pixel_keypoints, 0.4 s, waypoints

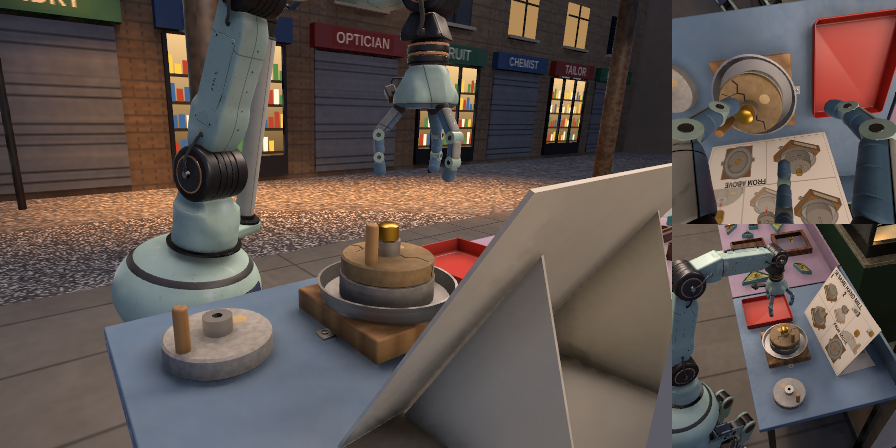R 134 -88 647, -1 97 24, 100 2 -3, 104, tips 0 -63 147, 51 29 147, -51 29 147. Base. Camera 1118, 1 -97 -24

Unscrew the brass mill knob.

R580296477554415530600423424t500513500i484490500m516490500 B500500500
